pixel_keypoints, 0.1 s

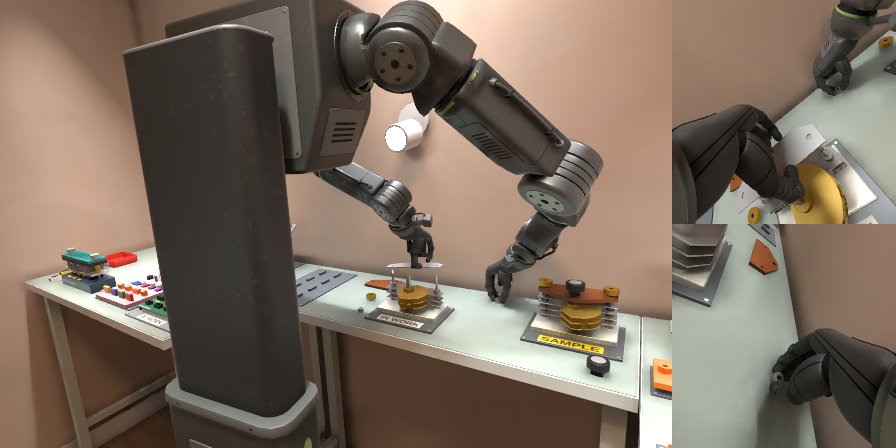R 402 182 1001, 8 98 21, -40 -16 90, 8, tips 13 29 104, 20 49 106, 5 49 105, -8 35 49, -18 35 44. L 209 102 965, 13 98 16, -60 21 -77, 23, tips 14 -15 90, 13 -63 92, 5 -37 56, -8 -35 49, -18 -34 45. Base. Camera 425, -8 -98 -20

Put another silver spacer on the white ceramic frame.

R661539500664610503657607497t501507498i499497499m500498499r500500500l500500500 L584492496583568509588563497t500497499i501504499m500500499r500499499l500500500 B500500500
